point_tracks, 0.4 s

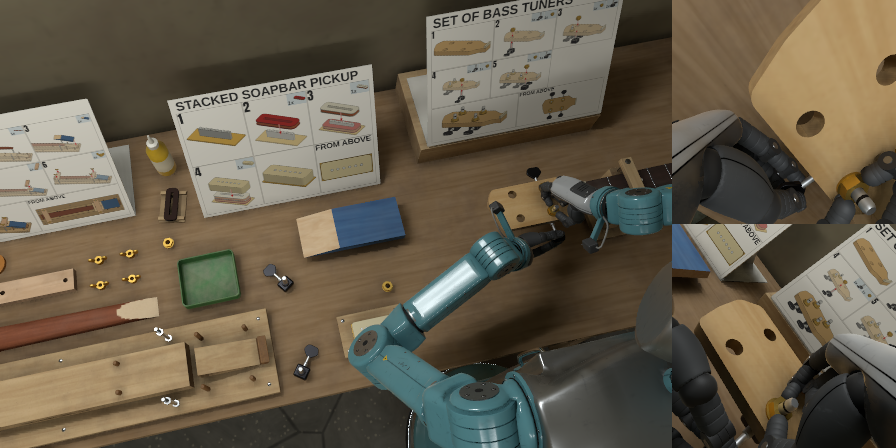R 448 -28 1213, 0 36 93, -53 -79 30, 7, tips 18 31 106, 18 62 109, 6 44 63. L 453 26 1213, 92 -32 22, 8 -41 -91, 0, tips 15 -39 124, 25 -54 126, 6 -54 125. Base. Camera 1273, 0 -36 -93
0: (574.9, 185.3, 1.101)
1: (556.9, 214.7, 1.209)
2: (548.4, 204.4, 1.217)
3: (0.018, 0.031, 0.106)
4: (0.018, 0.062, 0.109)
5: (0.006, 0.044, 0.063)
10: (504.9, 254.7, 1.186)
11: (556.9, 233.7, 1.204)
12: (552.8, 237.4, 1.222)
13: (0.015, -0.039, 0.124)
14: (0.025, -0.054, 0.126)
15: (0.006, -0.054, 0.125)
base: (0.000, 0.000, 0.000)

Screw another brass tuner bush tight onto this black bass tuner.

0: (575.0, 187.1, 1.100)
1: (553.3, 215.0, 1.210)
2: (552.6, 206.0, 1.216)
3: (0.018, 0.037, 0.104)
4: (0.019, 0.055, 0.106)
10: (504.8, 254.4, 1.186)
11: (556.9, 233.4, 1.204)
12: (552.8, 237.1, 1.222)
13: (0.016, -0.053, 0.119)
14: (0.022, -0.045, 0.122)
15: (0.006, -0.049, 0.123)
